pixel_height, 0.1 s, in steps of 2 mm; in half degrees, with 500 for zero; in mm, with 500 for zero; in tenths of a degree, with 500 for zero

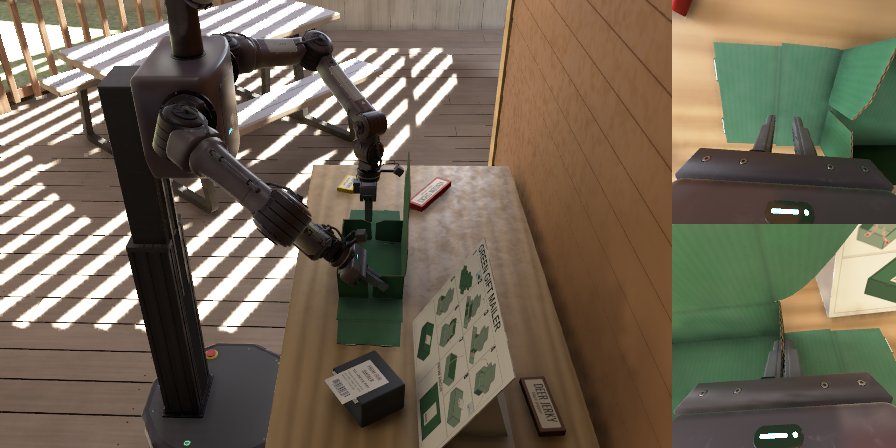R 96 1099 1338, 76 64 -6, -8 0 -100, 3. L 73 1106 1670, 0 100 -9, -8 -9 -99, 23. Base. Camera 1950, -1 56 83, 100 2 0

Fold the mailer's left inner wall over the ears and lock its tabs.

R382285423500500499502 L371203426508499500527 B500500500
